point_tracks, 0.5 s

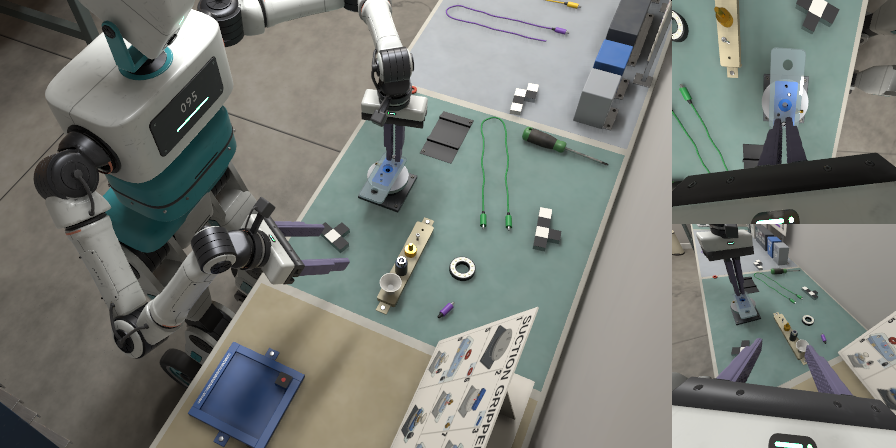R -14 43 1277, 70 1 71, 52 68 -52, 80. L 129 -155 1518, 7 58 81, -96 -18 21, 8. Base. Camera 1243, -6 -57 -82
0: (278.7, 247.3, 1.191)
1: (314.1, 227.7, 1.302)
2: (341.6, 265.1, 1.251)
10: (393.3, 114.8, 1.420)
11: (387.1, 152.0, 1.521)
12: (399.4, 154.0, 1.515)
base: (0.000, 0.000, 0.000)

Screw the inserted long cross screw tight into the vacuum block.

0: (278.7, 246.8, 1.190)
1: (314.1, 227.3, 1.301)
2: (341.7, 264.6, 1.250)
10: (393.3, 114.1, 1.420)
11: (392.0, 149.1, 1.523)
12: (394.3, 155.6, 1.512)
